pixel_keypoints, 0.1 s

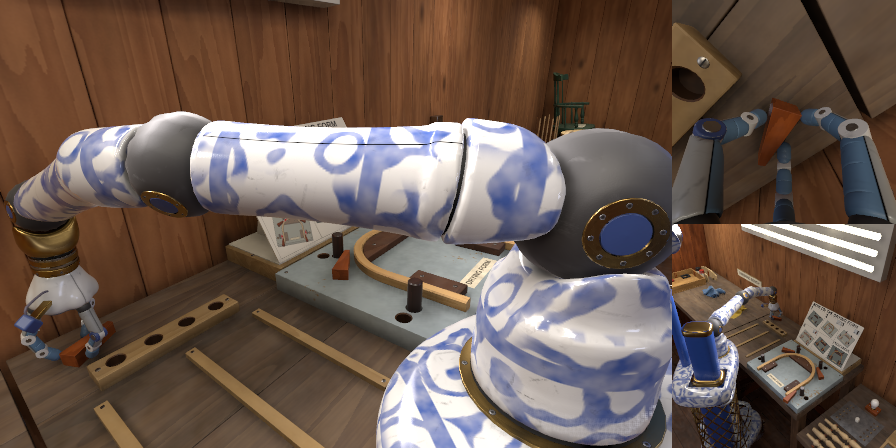R -436 202 615, -8 91 40, -93 -21 29, 45, tips 0 -31 146, 26 15 147, -26 15 146. Base. Camera 414, -6 -93 -37

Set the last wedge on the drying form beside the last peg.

R228590502256686504231671500t500504500i496498500m504498500 B500500500
